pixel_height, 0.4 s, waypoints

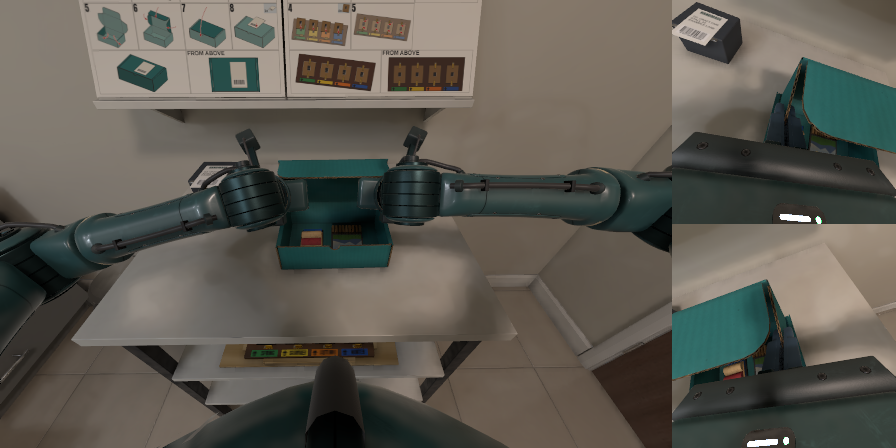R 95 287 406, 5 58 81, 100 2 -7, 2. L -107 287 402, -5 57 82, 100 -3 9, 2. Base. Head 0 42. Camera 434, 0 67 74, 100 0 0

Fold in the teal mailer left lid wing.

R384211119532500499498 L281212119532501499498 B500500500 E499500
